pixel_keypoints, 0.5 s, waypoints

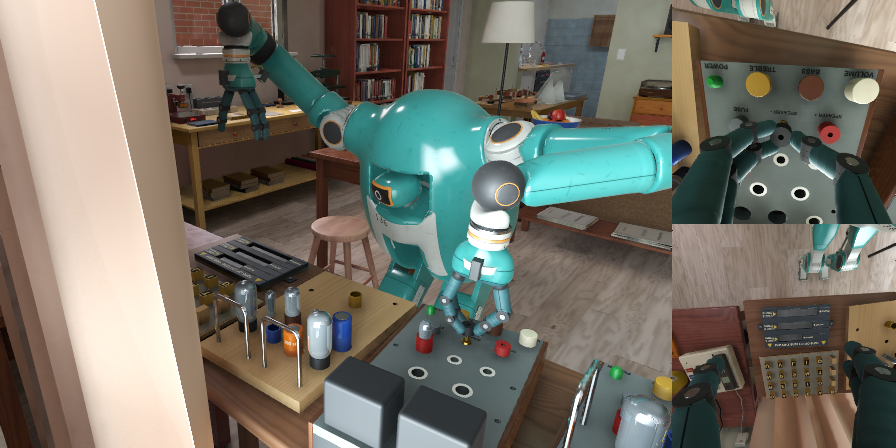R -220 -218 1114, -1 93 36, 75 24 -61, 126, tips 0 -75 146, 12 74 147, -12 74 147. L 215 161 769, -5 91 40, 84 26 -48, 11, tips 0 14 144, 12 -16 146, -12 -12 146. Base. Camera 520, 1 -93 -36

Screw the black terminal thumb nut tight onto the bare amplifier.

R401276500 L645561507638662510626655503t500470483i500527486m500522490 B500500500
